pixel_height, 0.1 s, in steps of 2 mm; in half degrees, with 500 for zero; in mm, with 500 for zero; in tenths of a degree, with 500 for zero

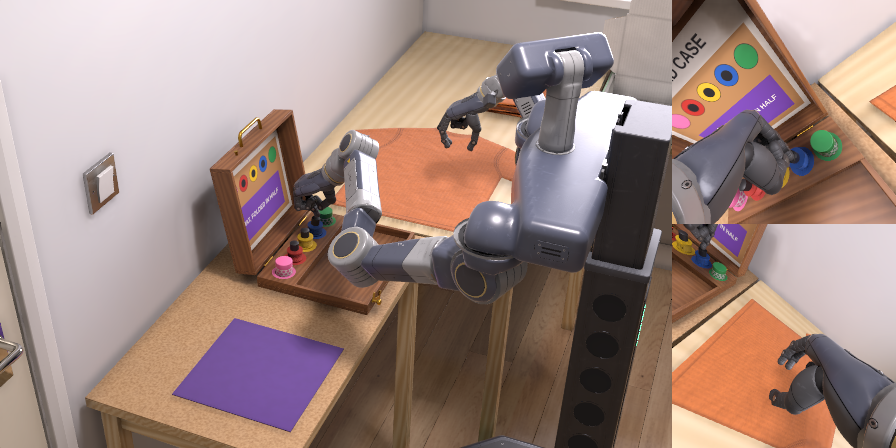R 298 1117 2066, 0 100 0, -92 0 40, 40, tips 15 19 124, 24 74 125, 6 75 125, -10 40 66, -22 39 60. L -55 1187 1860, -1 100 3, 92 2 -40, 0, tips 21 -44 80, 19 -40 121, 6 -43 75, -10 -40 67, -22 -39 60. Base. Camera 2030, 0 55 84, 100 0 0

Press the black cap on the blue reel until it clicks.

R458143457500500500501t500500500i500500500m500500500r500500500l500499500 L311222411496500498500t500499500i497487505m500500500r500500500l500500500 B500500500
